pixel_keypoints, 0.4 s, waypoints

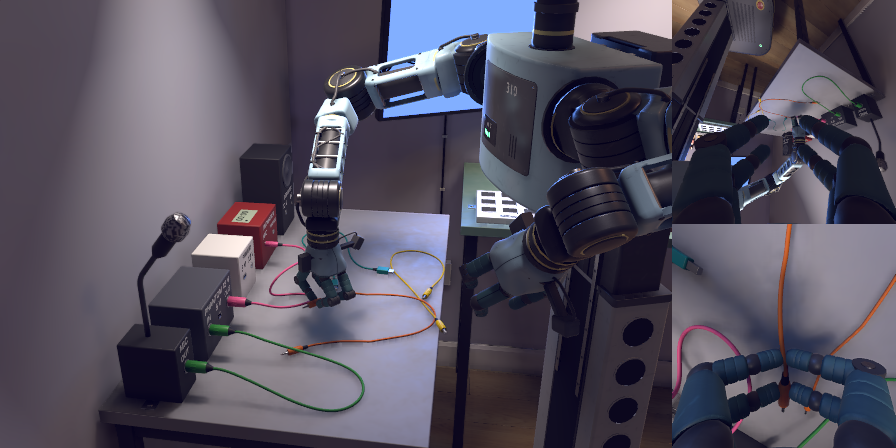R -21 157 1305, 2 92 40, 61 31 -73, 0, tips 19 -7 108, 19 8 108, -19 11 108, -19 -11 108. L 196 83 842, -21 42 88, -94 15 -29, 31, tips 19 24 131, 19 -23 131, -19 -23 131, -19 24 131. Base. Camera 717, -2 -91 -41

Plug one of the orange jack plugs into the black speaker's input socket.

R483431521483515521487521520t500506495i500490492m500490493r500510493 L703543500641604500674595499t500500500i500499500m500499500r500501500 B500500500
